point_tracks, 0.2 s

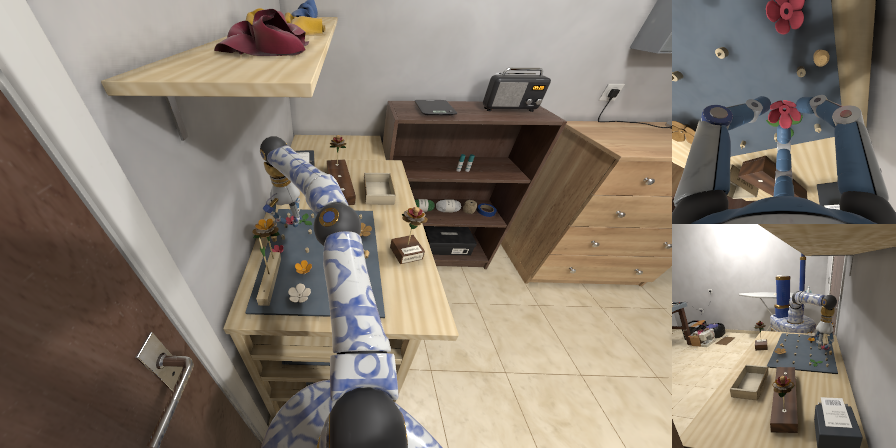R -150 -16 911, 7 73 68, -60 -51 62, 34, tips 0 -26 147, 21 12 146, -21 12 146. Base. Camera 1504, 0 -76 -65
0: (282.9, 188.8, 0.829)
1: (294.2, 222.3, 0.894)
2: (286.2, 214.2, 0.927)
3: (0.000, -0.026, 0.147)
4: (0.021, 0.012, 0.146)
5: (-0.021, 0.012, 0.146)
base: (0.000, 0.000, 0.000)

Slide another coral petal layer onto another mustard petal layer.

0: (277.9, 179.7, 0.788)
1: (290.5, 215.0, 0.855)
2: (281.1, 207.9, 0.884)
3: (0.000, -0.026, 0.146)
5: (-0.020, 0.011, 0.146)
